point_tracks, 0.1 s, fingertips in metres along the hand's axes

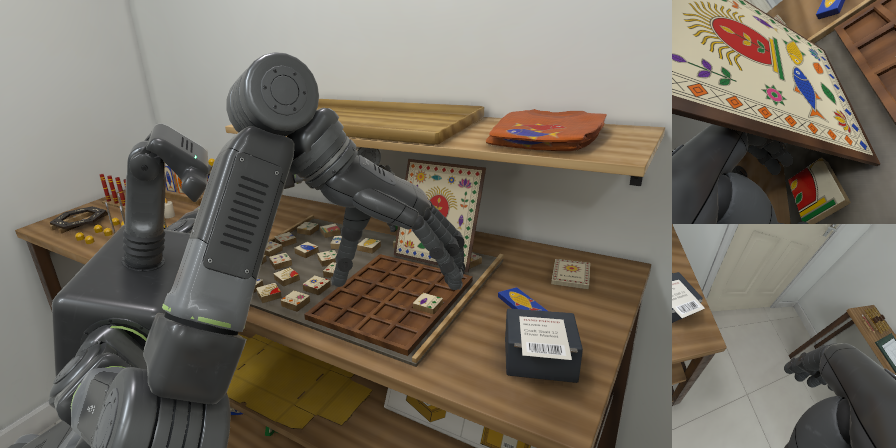R 62 52 555, 9 91 40, 100 -8 -4, 96, tips 15 -12 123, 21 106 124, 4 106 125, -13 107 122, -28 104 102. L 191 13 1421, 8 91 40, -92 -9 39, 54, tips 15 -12 125, 24 -81 125, 6 -81 126, -10 -40 66, -22 -39 59. Base. Camera 1450, -9 -91 -40
0: (387.9, 164.4, 0.507)
1: (339.1, 275.1, 0.558)
2: (447.1, 267.3, 0.553)
3 thumb: (0.015, -0.012, 0.123)
4 index: (0.021, 0.106, 0.124)
5 middle: (0.004, 0.106, 0.125)
6 ring: (-0.013, 0.107, 0.122)
7 little: (-0.028, 0.104, 0.102)
10: (403.2, 186.6, 1.373)
11: (391.7, 226.4, 1.435)
12: (417.7, 228.8, 1.407)
13 thumb: (0.015, -0.012, 0.125)
14 index: (0.024, -0.081, 0.125)
15 middle: (0.006, -0.081, 0.126)
16 ring: (-0.010, -0.040, 0.066)
17 little: (-0.022, -0.039, 0.059)
base: (0.000, 0.000, 0.000)

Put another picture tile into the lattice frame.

0: (388.4, 164.7, 0.507)
1: (339.5, 275.2, 0.558)
2: (447.4, 267.5, 0.553)
10: (403.1, 186.8, 1.372)
11: (391.6, 226.6, 1.435)
12: (417.7, 229.0, 1.406)
15 middle: (0.006, -0.080, 0.126)
16 ring: (-0.010, -0.041, 0.066)
17 little: (-0.021, -0.039, 0.059)
